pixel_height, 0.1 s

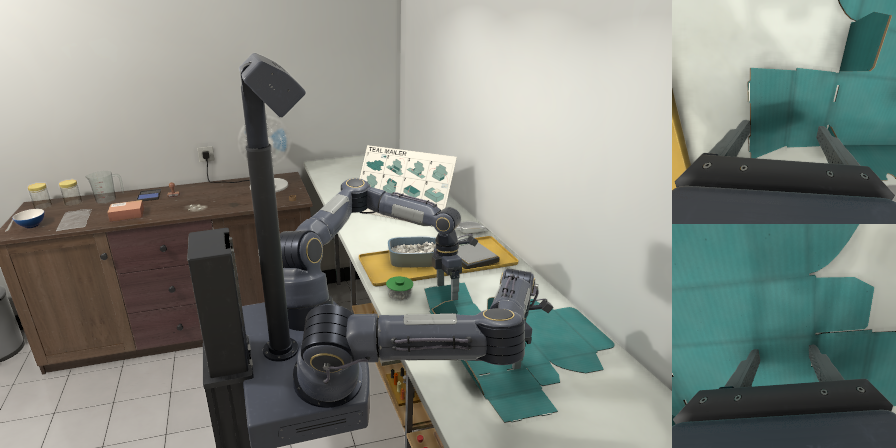R 425 920 1092, 1 100 0, 21 0 -98, 70. L 309 874 1351, 3 99 -13, 21 -13 -97, 96. Base. Camera 935, -2 43 90, 100 4 0

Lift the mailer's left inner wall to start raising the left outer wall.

R507357004500500500500 L449287075498500499499 B500500500
